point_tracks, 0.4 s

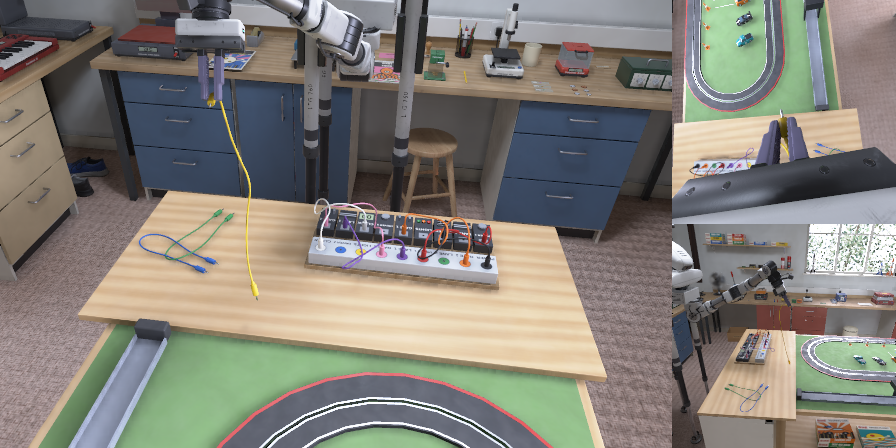R -218 -229 928, -2 99 11, -100 -1 -1, 11. Base. Camera 890, 2 -81 -58
0: (209.8, 21.6, 0.915)
1: (219.5, 92.7, 0.928)
2: (201.6, 92.4, 0.928)
base: (0.000, 0.000, 0.000)

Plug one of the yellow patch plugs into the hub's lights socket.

0: (210.5, 22.7, 0.911)
1: (217.9, 93.8, 0.924)
2: (206.4, 93.8, 0.924)
